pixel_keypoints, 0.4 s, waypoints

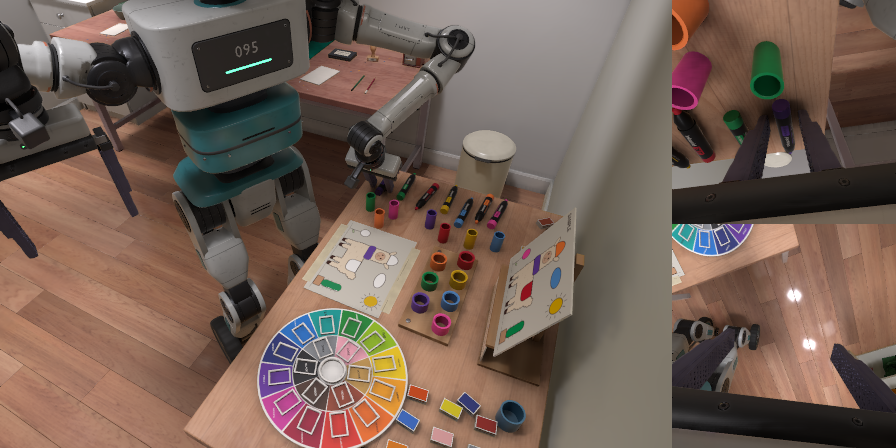R -368 3 615, 2 72 70, -81 42 -41, 128. L 126 -107 1167, 25 31 92, -89 -31 34, 38. Base. Camera 759, -2 -72 -70

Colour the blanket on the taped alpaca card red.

L542400488538431487558435489 B500500500
